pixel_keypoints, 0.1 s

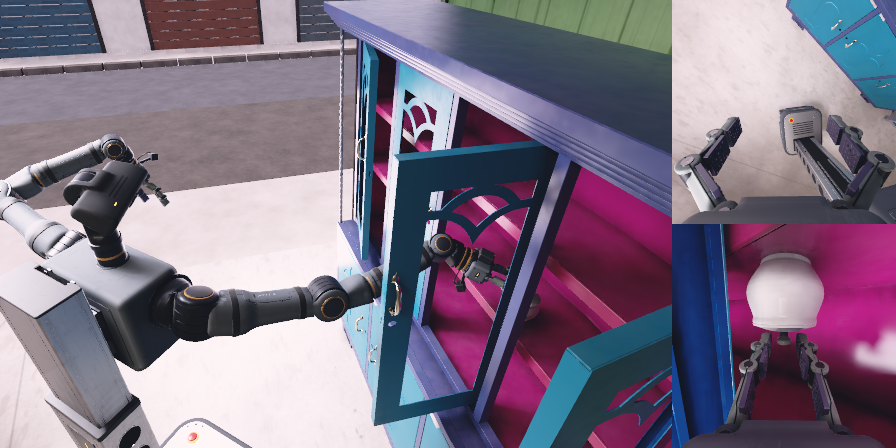R 475 159 1045, 90 42 -13, 36 -53 77, 33. L -608 -72 1397, 30 71 63, 82 14 -55, 106. Camera 1835, 0 -83 -56

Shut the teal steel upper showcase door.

R635557507678598502679579502 L300425500332470500311464500
